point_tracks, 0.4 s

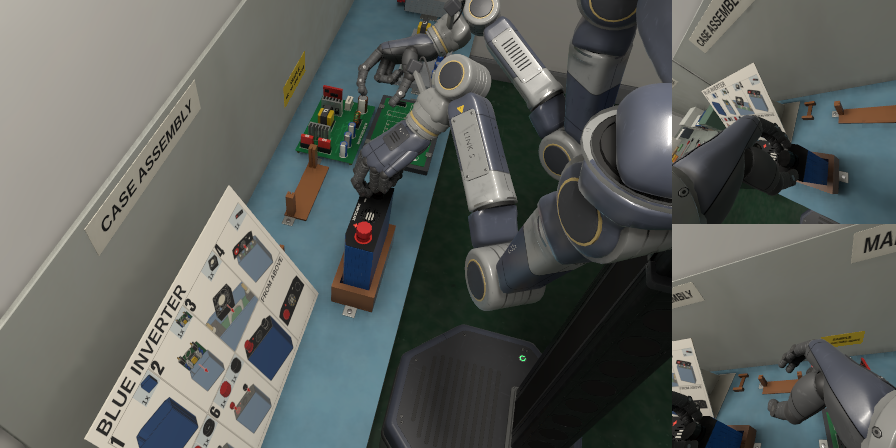R 82 -249 1082, -42 90 10, -85 -42 31, 50, tips 15 14 124, 24 79 125, 6 80 125, -10 40 66, -21 39 60. L 77 -71 1006, -2 62 79, 93 -27 24, 33, tips 15 -23 125, 24 -71 126, 6 -71 125, -10 -40 66, -22 -39 59. Base. Camera 950, 2 -62 -79
0: (404.7, 33.9, 1.070)
1: (394.1, 99.3, 1.071)
2: (362.1, 86.3, 1.093)
3: (0.015, 0.014, 0.124)
4: (0.024, 0.079, 0.125)
5: (0.006, 0.080, 0.125)
6: (-0.010, 0.040, 0.066)
7: (-0.021, 0.039, 0.060)
10: (384.4, 132.6, 0.911)
11: (391.9, 179.1, 1.012)
12: (364.6, 186.6, 0.999)
13: (0.015, -0.023, 0.125)
14: (0.024, -0.071, 0.126)
15: (0.006, -0.071, 0.125)
16: (-0.010, -0.040, 0.066)
17: (-0.022, -0.039, 0.059)
base: (0.000, 0.000, 0.000)

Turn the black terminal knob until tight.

0: (404.8, 34.1, 1.070)
1: (394.2, 99.4, 1.071)
2: (362.2, 86.5, 1.093)
3: (0.015, 0.015, 0.124)
6: (-0.010, 0.040, 0.065)
10: (384.4, 132.8, 0.911)
11: (387.2, 177.9, 1.013)
12: (368.8, 187.8, 0.998)
13: (0.015, -0.029, 0.125)
14: (0.024, -0.065, 0.126)
15: (0.006, -0.066, 0.125)
17: (-0.022, -0.039, 0.060)
